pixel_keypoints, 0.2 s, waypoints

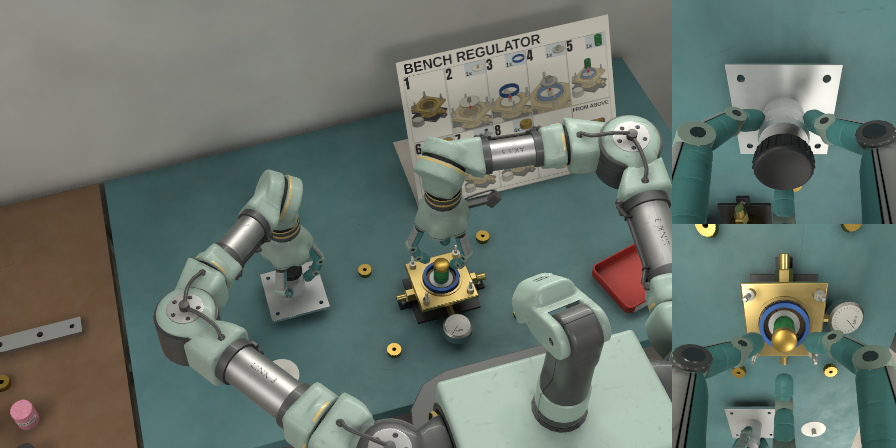R 185 49 1709, 7 61 79, -26 77 -58, 41, tips 0 -28 147, 25 14 147, -25 15 147. L -79 100 1782, 7 61 79, -71 -53 47, 38, tips 0 27 146, 24 -14 146, -23 -13 146. Base. Camera 1523, -7 -61 -79

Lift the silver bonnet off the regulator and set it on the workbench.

R605490512606534510600571512t500505500i496497500m504498500 L450532509449579506465599510t500490497i486507495m514507495 B500500500
